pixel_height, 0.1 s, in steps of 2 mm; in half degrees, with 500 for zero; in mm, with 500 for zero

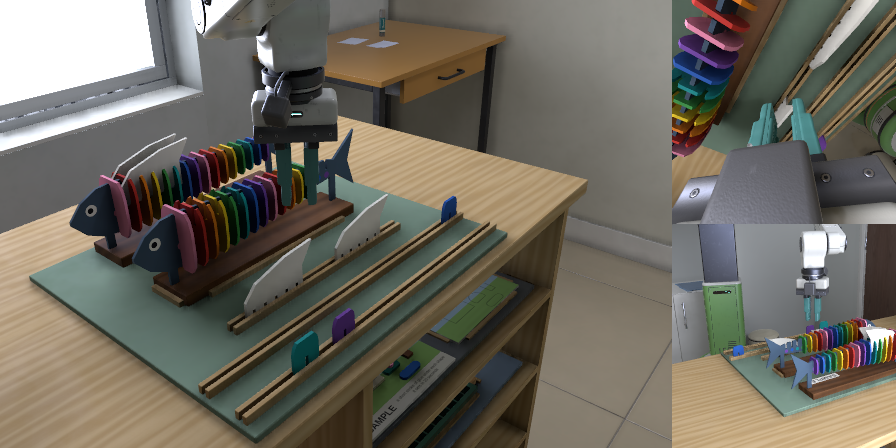R -52 332 697, 0 100 0, 100 0 4, 20. Camera 1259, -1 48 88, 100 2 0

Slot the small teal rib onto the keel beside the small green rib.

R302217458500518500500
